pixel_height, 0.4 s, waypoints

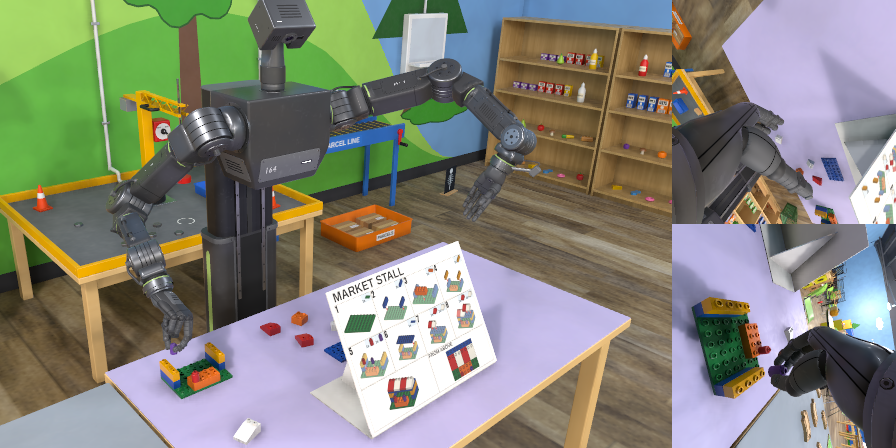R -326 769 1178, -13 90 -41, 93 -3 -36, 9, tips 13 29 104, 20 51 105, 5 51 105, -8 34 49, -17 32 47. L 378 565 1523, -57 60 -56, -1 -69 -73, 81, tips 13 10 103, 18 -89 104, 3 -90 105, -11 -90 102, -24 -88 86. Base. Camera 865, 1 37 93, 100 -3 0

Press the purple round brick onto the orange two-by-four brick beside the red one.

R213355066504497495491t501509497i499495498m500495498r500500500l501500500 L476209301i500500500m500500500
